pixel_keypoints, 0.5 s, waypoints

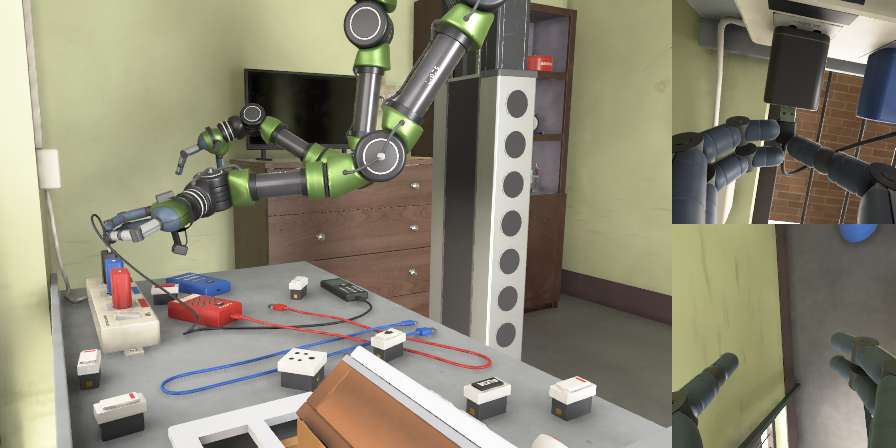R -405 -136 1529, -50 84 19, 78 35 52, 82, tips 0 -50 146, 12 49 147, -12 49 147. L -403 22 926, -84 34 -41, 50 21 -84, 4, tips 0 11 128, 12 -12 131, -12 -7 130. Base. Camera 1003, 0 -99 -16

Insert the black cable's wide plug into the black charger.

R379375500342417498377440501t500500500i500500500m500501500 L335485495269521497267518492t500475477i500524482m500520485 B500500500
